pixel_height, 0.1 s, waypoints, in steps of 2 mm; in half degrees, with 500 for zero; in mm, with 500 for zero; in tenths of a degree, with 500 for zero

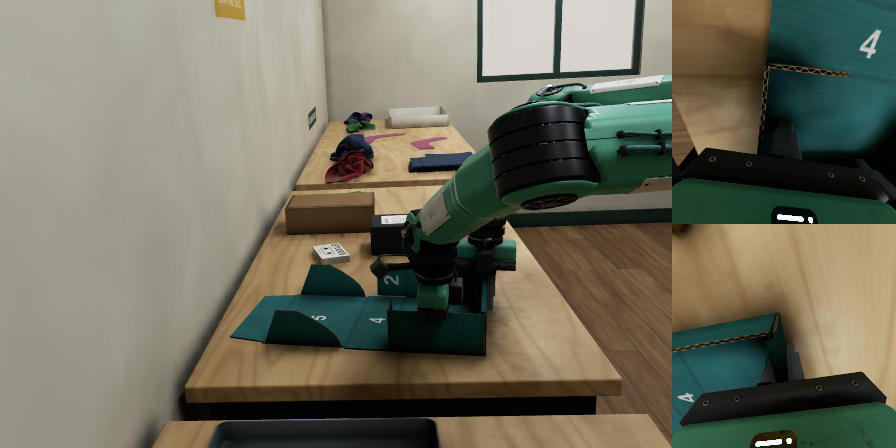R 259 497 1194, -1 100 -1, 97 0 -23, 9. L 148 501 1055, 5 99 16, 24 -17 96, 0. Base. Camera 1316, -1 26 96, 100 5 0

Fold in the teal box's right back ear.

R483303407500501500491 L436343401500500500504 B500500500
